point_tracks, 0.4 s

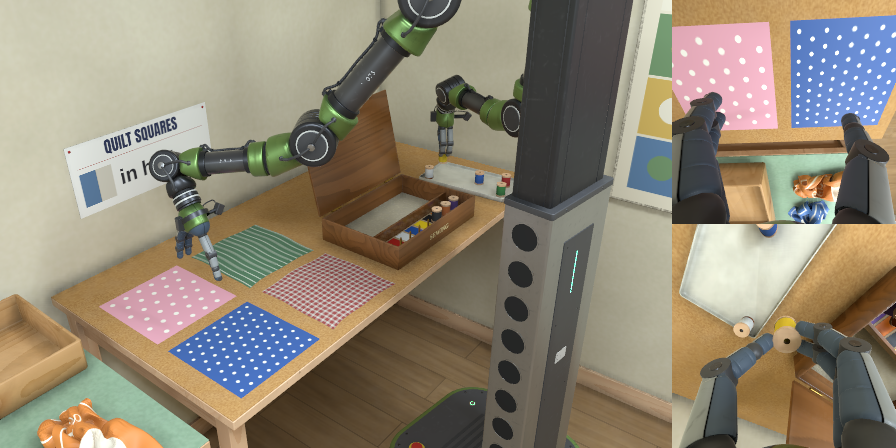R 354 -246 2156, 4 88 48, 7 48 -88, 22, tips 0 -19 145, 12 21 147, -12 20 146. L -319 90 1535, 4 88 47, 67 33 -66, 126, tips 0 75 145, 12 -74 147, -12 -74 147. Base. Camera 965, -4 -88 -48
0: (443.8, 113.8, 2.098)
1: (440.8, 146.2, 2.174)
2: (443.5, 151.0, 2.138)
3: (0.000, -0.019, 0.145)
4: (0.012, 0.021, 0.147)
5: (-0.012, 0.020, 0.146)
10: (191.9, 216.3, 1.478)
11: (216.3, 273.3, 1.486)
12: (183.1, 250.4, 1.583)
13: (0.000, 0.075, 0.145)
14: (0.012, -0.074, 0.147)
15: (-0.012, -0.074, 0.147)
base: (0.000, 0.000, 0.000)

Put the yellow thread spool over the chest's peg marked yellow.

0: (440.0, 123.7, 2.017)
1: (436.8, 158.1, 2.086)
2: (440.1, 161.2, 2.063)
3: (0.000, -0.009, 0.141)
4: (0.012, 0.011, 0.144)
5: (-0.012, 0.013, 0.143)
10: (192.1, 216.3, 1.478)
11: (216.3, 273.3, 1.486)
12: (183.2, 250.3, 1.583)
